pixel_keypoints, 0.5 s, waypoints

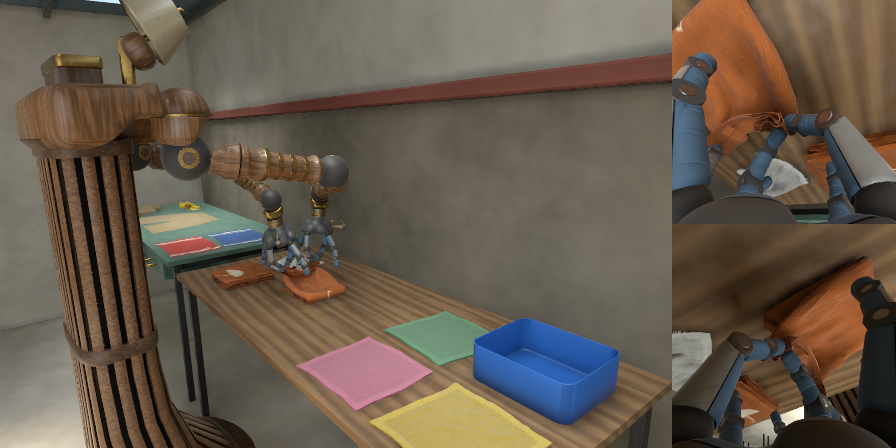R -89 147 1846, -8 99 6, -60 0 -80, 0, tips 0 -12 175, 115 0 177, 0 8 173, -123 0 175. L -203 170 1768, 14 93 35, -59 36 -72, 1, tips 0 13 176, 115 0 177, 0 -8 173, -116 0 177. Base. Camera 649, -4 -98 -22

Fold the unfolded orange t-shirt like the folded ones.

R479511502478553502475554503t500513492i500500500m500484489r494500496 L442524503447566505449564501t500487492i501500499m500517489r500500500
